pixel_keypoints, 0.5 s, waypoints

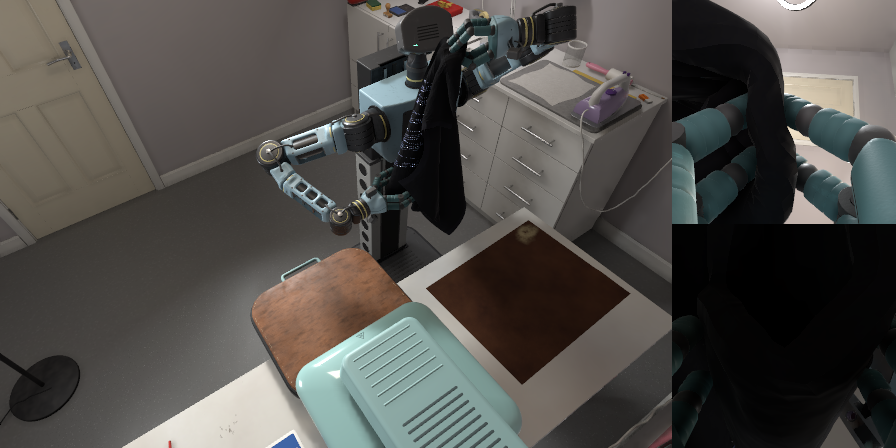R 197 -119 1302, 83 -50 23, -53 -61 59, 89, tips 19 -52 131, 19 53 131, -19 54 132, -19 -53 131. L 264 -400 968, -98 11 19, -22 -65 -73, 1, tips 18 0 128, 19 -16 129, -19 -18 130, -19 0 128. Camera 1991, -7 -66 -74

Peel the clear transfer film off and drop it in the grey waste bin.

R532469500573453504555428496t500509500i500491500m500492500r500509500 L672217500616228503616237497t500485491i500528485m500529484r500474482
